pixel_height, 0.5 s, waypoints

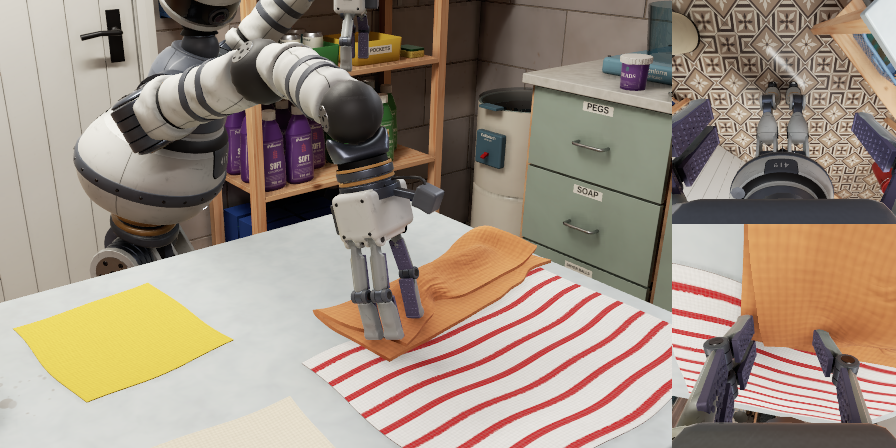R 66 419 759, 22 95 -23, 56 7 82, 56. L 26 255 1390, 0 100 0, -16 0 -99, 120. Camera 451, 0 38 93, 100 1 0

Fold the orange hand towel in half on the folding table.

R396314030500500500494 L351064196
